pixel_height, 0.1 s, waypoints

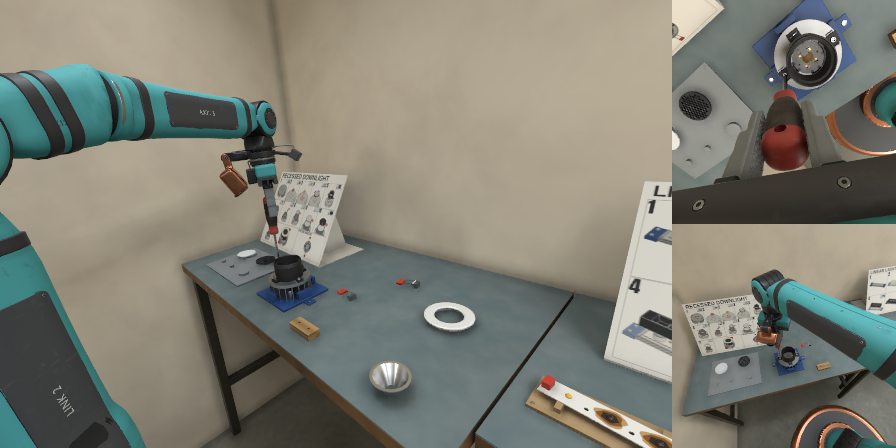R -186 177 802, 2 100 1, 28 0 -96, 31. Camera 399, -3 28 96, 99 11 0

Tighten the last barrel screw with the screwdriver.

R271210220501560500490
